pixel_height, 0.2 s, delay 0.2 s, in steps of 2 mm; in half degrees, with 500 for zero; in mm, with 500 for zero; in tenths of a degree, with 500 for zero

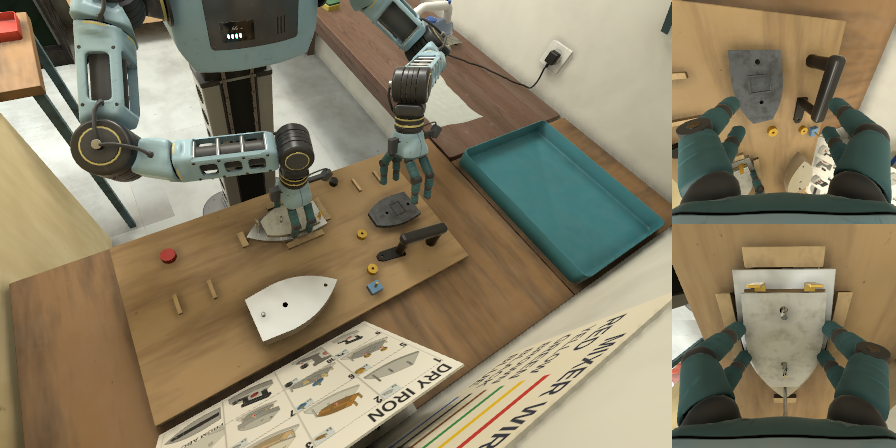R -20 664 449, 0 100 0, 50 -1 -87, 77, tips 19 -47 131, 19 47 131, -19 47 131, -19 -46 131. L 233 573 491, 17 91 -39, 46 -42 -78, 92, tips 19 54 131, 19 -54 131, -19 -54 131, -19 54 131. Base. Camera 1507, 11 83 54, 99 -13 0

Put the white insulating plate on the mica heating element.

R292215422500500500507t500495500i500505500m500505500r500495500 L400198441538500517501t500499500i500500500m500500500r500500500 B500500500
